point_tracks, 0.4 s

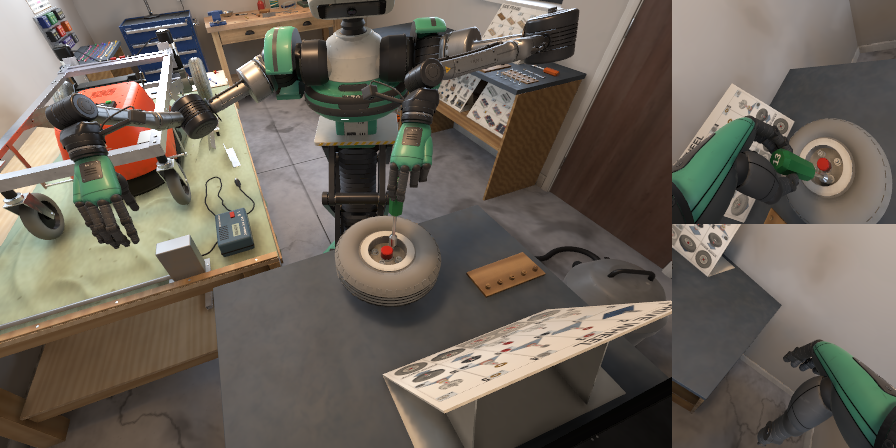R -418 -5 644, 7 73 68, 39 61 -69, 95, tips 15 -8 124, 21 102 126, 4 102 125, -12 103 122, -27 100 104. L 135 -72 669, 6 72 69, 29 -67 68, 22, tips 15 -28 124, 24 -67 125, 7 -63 125, -10 -43 56, -22 -42 51. Base. Camera 690, -7 -72 -69
0: (96.5, 171.5, 0.561)
1: (133.0, 204.5, 0.683)
2: (129.4, 238.7, 0.604)
3: (0.015, -0.008, 0.124)
4: (0.021, 0.102, 0.126)
5: (0.004, 0.102, 0.125)
6: (-0.012, 0.103, 0.122)
7: (-0.027, 0.100, 0.104)
10: (403.1, 137.9, 0.586)
11: (399.9, 183.3, 0.683)
12: (396.7, 195.2, 0.654)
13: (0.015, -0.028, 0.124)
14: (0.024, -0.067, 0.125)
15: (0.007, -0.063, 0.125)
16: (-0.010, -0.043, 0.056)
17: (-0.022, -0.042, 0.051)
base: (0.000, 0.000, 0.000)

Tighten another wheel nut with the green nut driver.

0: (96.7, 171.7, 0.562)
1: (133.1, 204.5, 0.684)
2: (129.6, 238.8, 0.604)
3: (0.015, -0.009, 0.124)
4: (0.021, 0.102, 0.125)
7: (-0.028, 0.102, 0.104)
10: (403.0, 138.0, 0.588)
11: (397.6, 185.2, 0.681)
12: (398.8, 193.1, 0.661)
13: (0.017, -0.046, 0.119)
14: (0.022, -0.056, 0.122)
15: (0.006, -0.057, 0.123)
16: (-0.011, -0.042, 0.056)
